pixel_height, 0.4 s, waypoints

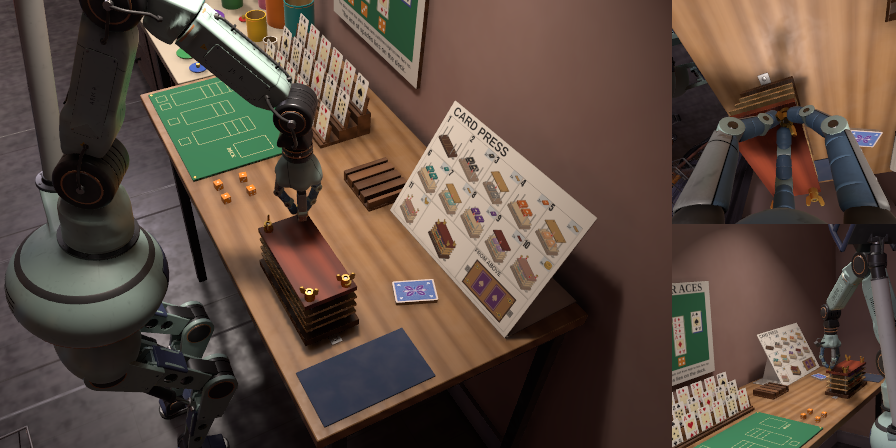R -75 936 979, -1 100 1, 94 1 -35, 11, tips 0 -13 146, 15 4 147, -11 6 143. Base. Camera 1079, 0 71 71, 100 0 0

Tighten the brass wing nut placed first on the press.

R300209143499543500489t500508496i486496493m503498498 B500500500
